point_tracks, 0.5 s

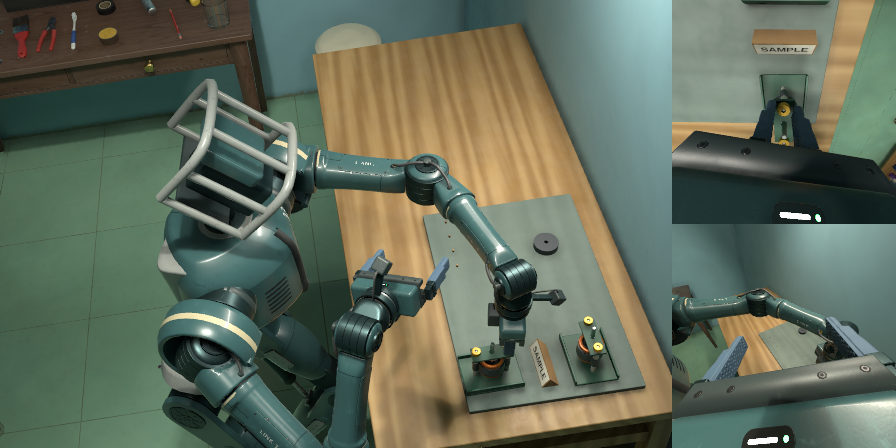R 129 64 1536, 45 -51 73, 87 9 -48, 110. L 343 236 1778, 9 65 75, -11 76 -64, 24. Base. Camera 1635, -10 -66 -75
0: (380.9, 300.8, 1.448)
1: (376.1, 256.3, 1.567)
2: (445.5, 264.9, 1.505)
10: (511.7, 306.7, 1.687)
11: (508.1, 351.4, 1.764)
12: (507.7, 332.8, 1.792)
base: (0.000, 0.000, 0.000)

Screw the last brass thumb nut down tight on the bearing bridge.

0: (380.9, 300.9, 1.448)
1: (376.1, 256.3, 1.567)
2: (445.5, 265.0, 1.505)
10: (511.2, 306.7, 1.688)
11: (517.7, 346.9, 1.768)
12: (497.8, 337.3, 1.787)
